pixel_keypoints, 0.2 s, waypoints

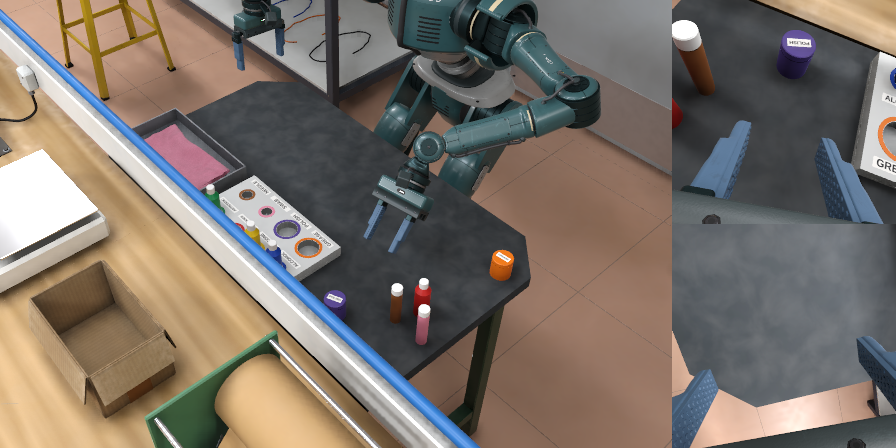R -187 -414 1904, 1 79 62, -76 41 -51, 110. L 92 33 1543, -44 89 12, -77 -45 45, 52. Base. Camera 1212, -1 -71 -71

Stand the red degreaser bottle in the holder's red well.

R421182500 L587453492545521492575545492 B500500500
